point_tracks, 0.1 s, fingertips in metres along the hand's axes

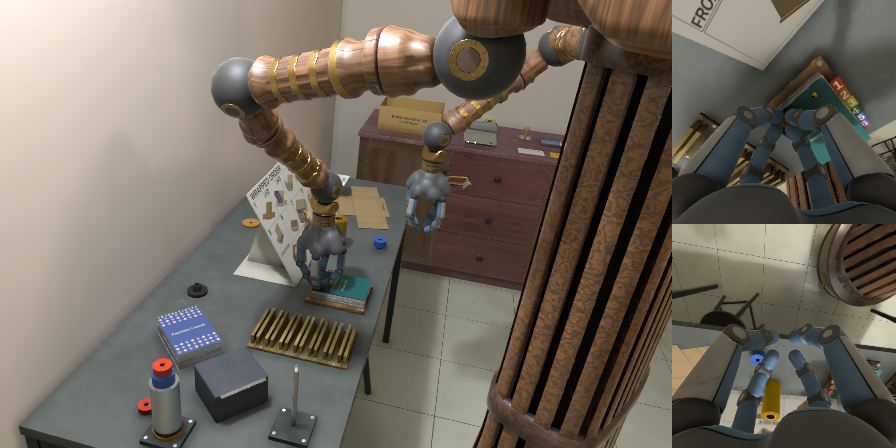R 262 2 1658, -8 88 46, -77 24 -59, 28, tips 0 -24 179, 24 0 178, 0 24 179, -24 0 179. L -46 155 1494, -8 88 46, 23 -43 87, 12, tips 0 16 178, 16 1 179, 0 -16 178, -16 0 178. Base. Camera 878, 7 -88 -46
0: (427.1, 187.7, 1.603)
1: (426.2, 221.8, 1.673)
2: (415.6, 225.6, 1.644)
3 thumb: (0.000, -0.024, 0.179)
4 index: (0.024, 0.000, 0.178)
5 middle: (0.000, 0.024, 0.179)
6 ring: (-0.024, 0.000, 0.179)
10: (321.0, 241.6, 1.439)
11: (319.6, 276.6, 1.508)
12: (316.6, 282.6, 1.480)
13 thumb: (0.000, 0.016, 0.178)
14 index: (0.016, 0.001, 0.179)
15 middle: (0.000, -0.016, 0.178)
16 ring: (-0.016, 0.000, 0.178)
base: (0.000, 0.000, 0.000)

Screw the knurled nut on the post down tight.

0: (427.1, 187.7, 1.603)
1: (426.2, 221.9, 1.672)
2: (415.6, 225.6, 1.644)
4 index: (0.024, 0.000, 0.179)
6 ring: (-0.024, 0.000, 0.178)
10: (321.0, 241.4, 1.439)
11: (318.8, 277.5, 1.503)
12: (317.4, 281.3, 1.485)
13 thumb: (0.000, 0.016, 0.177)
14 index: (0.015, 0.001, 0.178)
15 middle: (0.000, -0.015, 0.178)
16 ring: (-0.015, 0.000, 0.178)
